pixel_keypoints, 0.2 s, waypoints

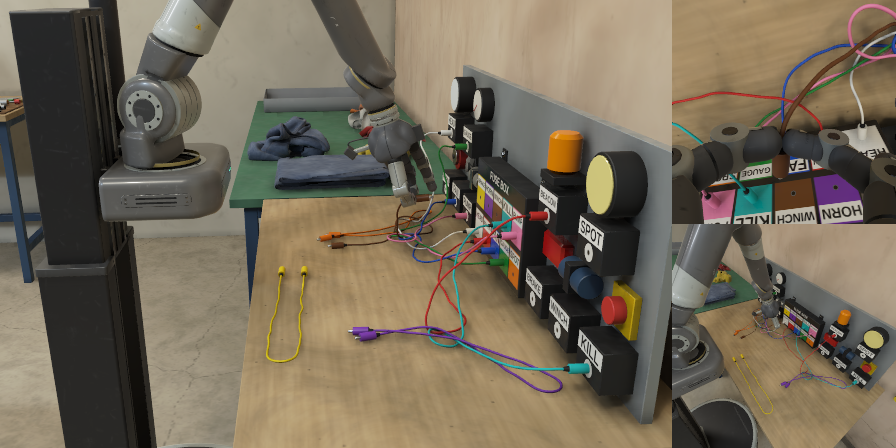R 160 -48 1434, 34 90 28, 22 -37 90, 0, tips 0 -14 158, 30 95 176, 0 9 160, -30 94 176. Base. Camera 573, -1 -95 -32

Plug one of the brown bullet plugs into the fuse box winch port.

R572400488590481495589475495t500509494i500500500m500484490r500501500 B500500500
